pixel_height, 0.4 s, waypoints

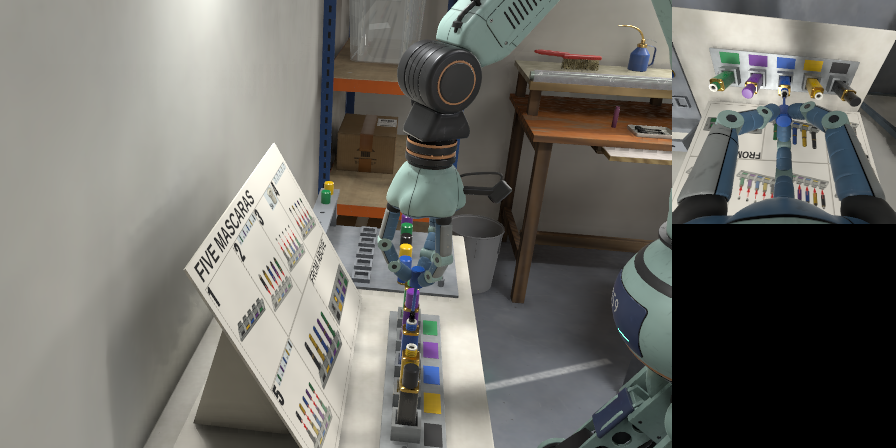R 123 396 749, 0 100 0, -53 0 -85, 13, tips 0 -14 146, 12 7 146, -13 8 146. Base. Camera 559, 2 41 91, 100 -4 0

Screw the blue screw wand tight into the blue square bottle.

R415283144500409500488t500513494i484492491m517490490 B500500500
